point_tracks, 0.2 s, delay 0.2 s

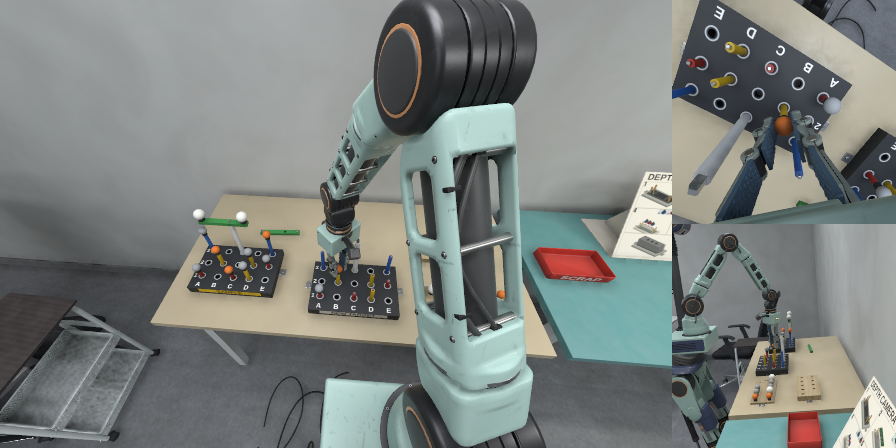R 7 127 749, 0 68 74, -76 47 -44, 22. Base. Camera 758, 0 -67 -74
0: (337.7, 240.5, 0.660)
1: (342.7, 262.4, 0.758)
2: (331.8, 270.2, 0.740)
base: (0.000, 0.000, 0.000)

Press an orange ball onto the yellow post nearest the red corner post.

0: (337.7, 242.1, 0.665)
1: (339.9, 265.5, 0.758)
2: (334.7, 269.3, 0.749)
